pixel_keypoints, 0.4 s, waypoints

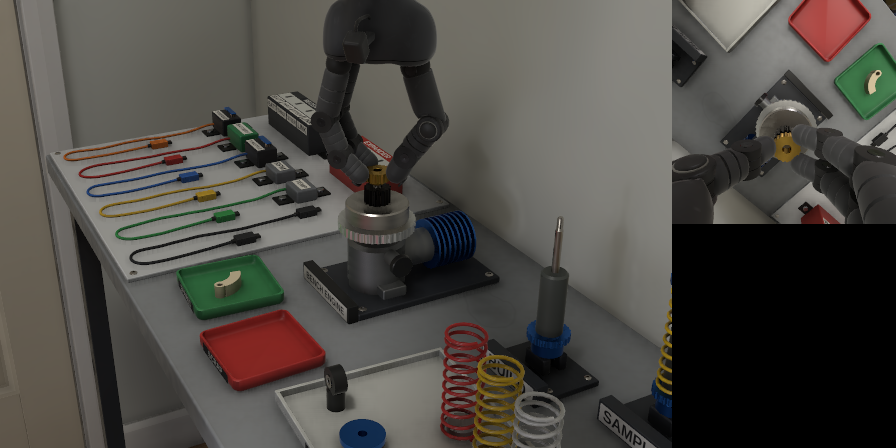R 44 -64 981, 2 89 45, -92 -15 35, 14, tips 0 -19 177, 15 17 178, -15 18 177. Camera 529, -1 -90 -45

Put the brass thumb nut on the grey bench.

R540234502549401513532407492t500511496i500492497m500494498
